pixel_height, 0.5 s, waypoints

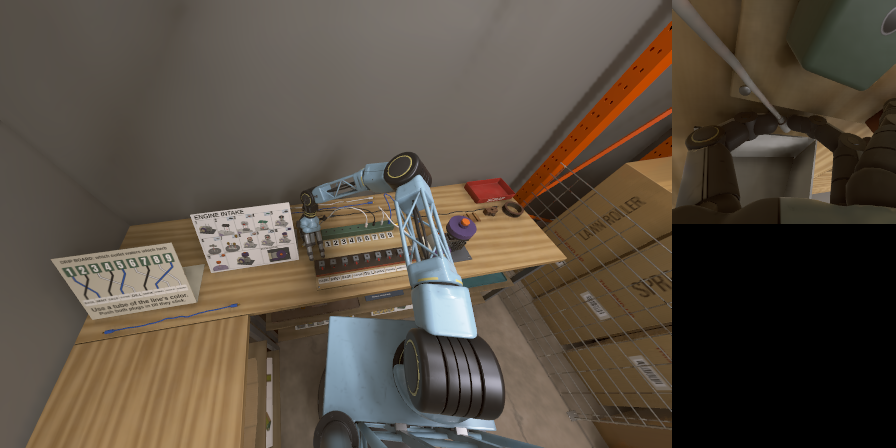R -156 998 628, -17 94 -30, 51 -18 -84, 11, tips 0 -20 156, 30 125 157, 0 14 161, -30 122 159. Base. Head 3 53. Camera 1005, 0 80 60, 100 0 0

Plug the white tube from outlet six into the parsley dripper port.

R305243003499500499489t500515493i500486511m500474483r500488509 B500500500
